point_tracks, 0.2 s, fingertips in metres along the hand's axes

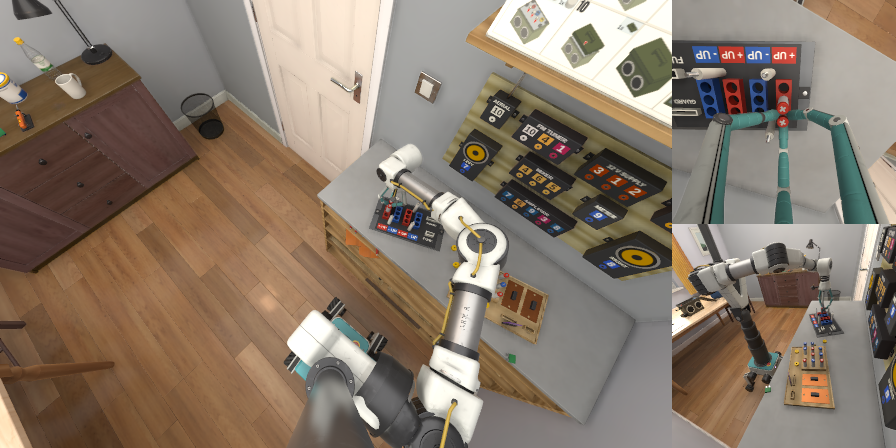R 226 -90 1107, 1 39 92, -65 -70 30, 12, tips 0 -14 199, 9 5 199, -12 6 199. Base. Camera 1046, 0 -40 -92
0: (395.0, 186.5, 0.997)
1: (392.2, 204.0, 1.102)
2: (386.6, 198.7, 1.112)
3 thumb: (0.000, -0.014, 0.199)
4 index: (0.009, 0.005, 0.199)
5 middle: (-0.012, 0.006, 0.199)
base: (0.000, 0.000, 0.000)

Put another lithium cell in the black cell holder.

0: (395.0, 186.4, 0.996)
1: (392.1, 203.9, 1.102)
2: (386.7, 198.8, 1.112)
3 thumb: (0.000, -0.015, 0.199)
4 index: (0.010, 0.005, 0.199)
